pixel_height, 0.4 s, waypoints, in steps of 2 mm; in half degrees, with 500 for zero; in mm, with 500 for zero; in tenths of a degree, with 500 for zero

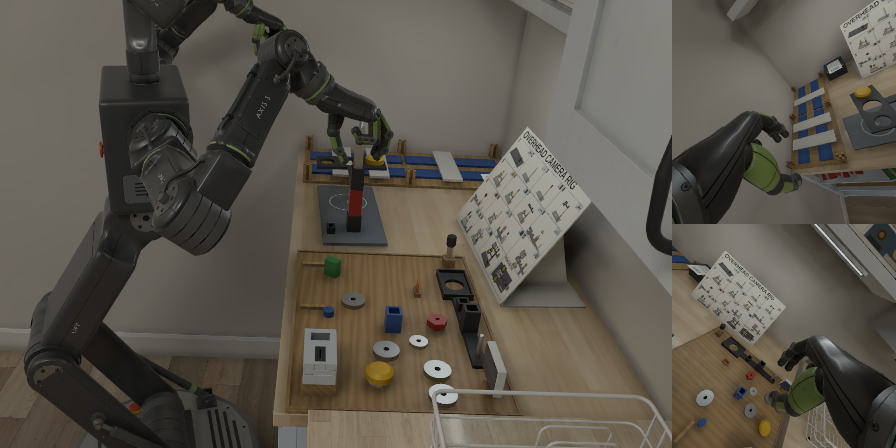R 64 413 1065, 18 98 3, 97 -18 19, 40, tips 15 19 124, 24 74 125, 6 74 125, -10 40 66, -22 39 60. L -146 421 1793, 16 99 6, -92 17 -35, 60, tips 15 -10 124, 24 -84 126, 6 -85 126, -10 -40 66, -21 -39 59. Base. Camera 1667, 3 46 89, 100 -5 0

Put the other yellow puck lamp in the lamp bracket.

R359155626501500500501t500500500i501500500m500501500r500500499l500500499 L273054624501500500499t500500500i500500500m500499500r500500500l500500499 B499498500
